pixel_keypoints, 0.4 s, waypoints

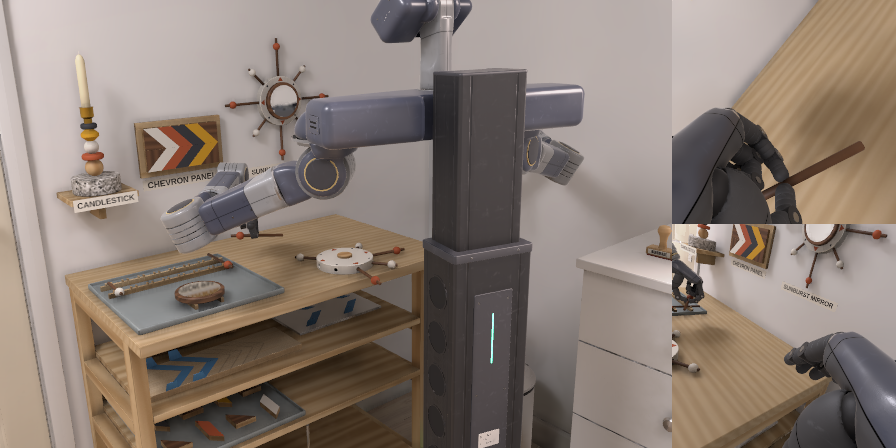R 357 -144 1909, -50 87 -5, -85 -47 23, 96, tips 15 -12 123, 21 106 124, 4 106 125, -13 107 122, -28 104 102. L -217 38 1755, 14 93 33, 10 32 -94, 0, tips 18 -37 106, 19 -54 108, 6 -45 63, -11 -43 56, -22 -42 51. Base. Camera 580, -3 -96 -27

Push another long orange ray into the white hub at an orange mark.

R639373500 L443447536448511530452508528t501496498i500504498m500500500r500500500l501501501
